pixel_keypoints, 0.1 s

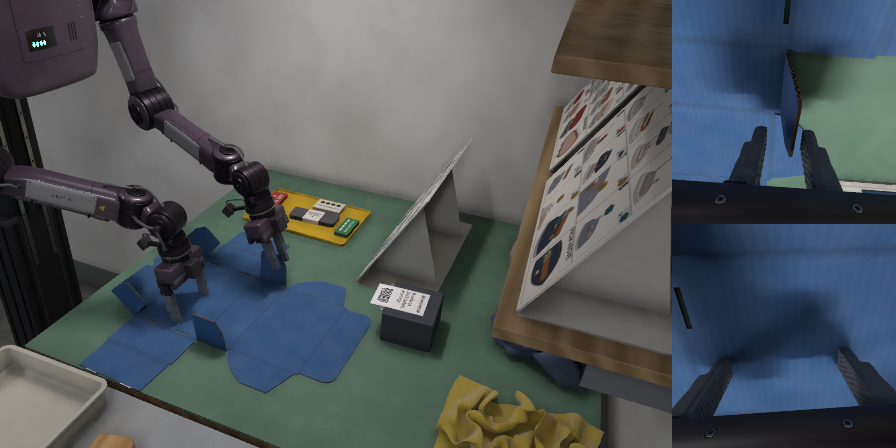R -328 177 1274, 12 89 45, 36 -46 81, 95. L -133 86 1340, 28 89 35, 42 -44 79, 30. Base. Camera 823, 4 -86 -50

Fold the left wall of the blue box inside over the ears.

R341554506338646504368600508 L427485500448546498439560502 B500500500
